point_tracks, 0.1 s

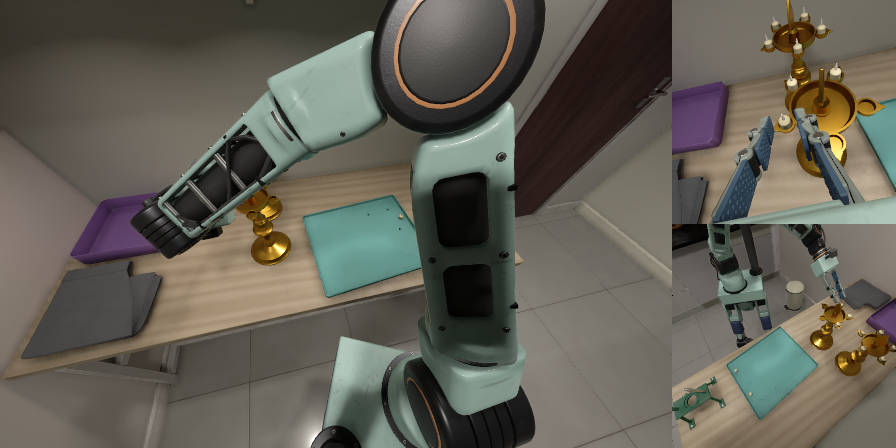R -288 -53 573, -23 -20 95, 96 -23 18, 31. Base. Camera 1503, 0 -62 -78
0: (208.1, 209.0, 0.459)
1: (211.9, 204.5, 0.569)
2: (233.0, 200.3, 0.578)
base: (0.000, 0.000, 0.000)

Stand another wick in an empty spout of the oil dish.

0: (218.2, 209.9, 0.440)
1: (222.2, 204.4, 0.551)
2: (243.7, 200.7, 0.559)
